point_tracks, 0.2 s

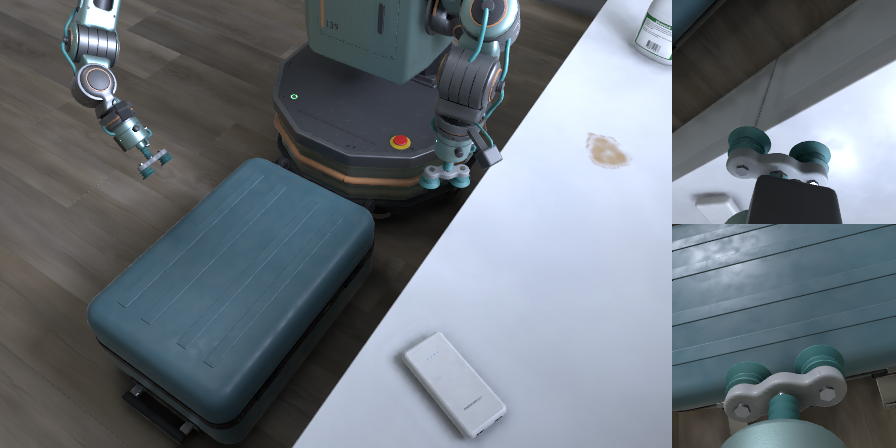R -349 -110 1115, 55 78 31, -56 61 -56, 40. L 171 -68 890, -2 67 75, 100 -5 7, 40. Camera 1145, -1 -64 -77
0: (117.4, 116.4, 1.078)
1: (168.8, 159.0, 1.132)
2: (146.5, 176.0, 1.099)
10: (457.6, 118.8, 0.801)
11: (462.2, 179.2, 0.892)
12: (424.8, 180.9, 0.888)

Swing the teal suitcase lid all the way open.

0: (116.3, 131.6, 1.131)
1: (169.8, 167.7, 1.162)
2: (148.0, 184.4, 1.128)
10: (457.5, 118.7, 0.801)
11: (462.2, 179.2, 0.892)
12: (424.7, 180.8, 0.888)
